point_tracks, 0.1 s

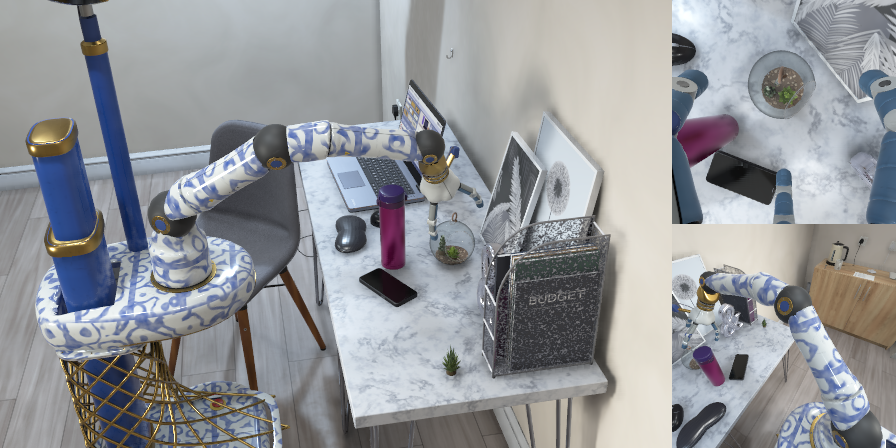R 267 -36 1952, 28 52 81, 51 64 -58, 138, tips 0 -77 146, 66 38 147, -66 38 147. Camera 1180, -6 -85 -52
0: (437.5, 180.1, 1.855)
1: (427.3, 188.0, 1.998)
2: (466.1, 229.2, 1.906)
3: (0.000, -0.077, 0.146)
4: (0.066, 0.038, 0.147)
5: (-0.066, 0.038, 0.147)

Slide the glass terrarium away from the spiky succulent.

0: (441.5, 184.7, 1.882)
1: (429.7, 194.6, 2.024)
2: (468.2, 234.7, 1.930)
4: (0.067, 0.039, 0.147)
5: (-0.067, 0.039, 0.147)
